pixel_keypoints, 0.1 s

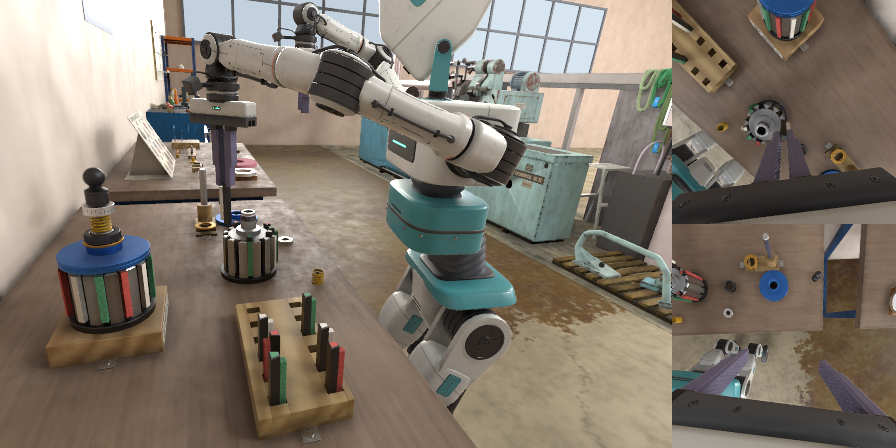R -102 -364 1213, -6 94 33, -15 -34 93, 128. L -241 -96 847, -6 94 34, -96 -14 23, 12. Base. Camera 419, 6 -94 -33

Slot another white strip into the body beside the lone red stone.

R468264500 L387354501384437500395438502 B500500500
